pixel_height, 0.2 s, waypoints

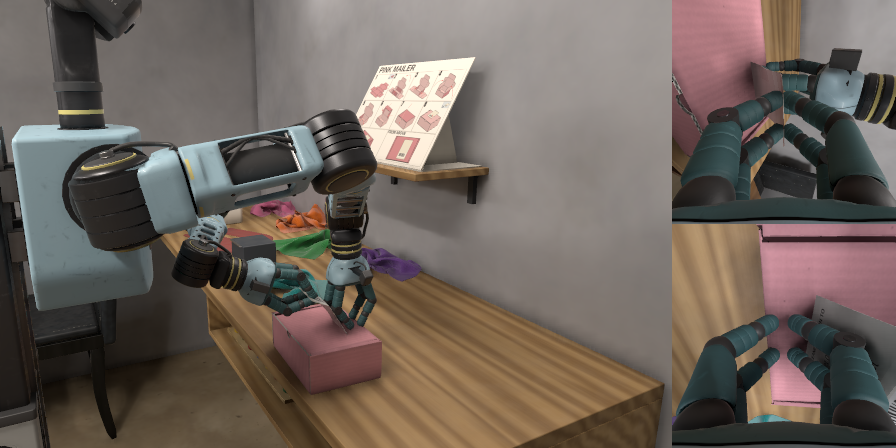R 28 435 996, 6 100 3, -90 7 -43, 7, tips 19 -12 131, 19 11 131, -19 11 131, -19 -12 131. L -58 370 961, 86 39 33, 36 -92 14, 0, tips 19 5 130, 19 -7 130, -19 -6 130, -19 6 130. Base. Camera 528, 0 24 97, 100 0 0

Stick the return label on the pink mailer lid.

R350321084500500500506t500499500i500506502m500509502r500500500 L306293158t500490495i500514493m500515492r500486493 B500500500
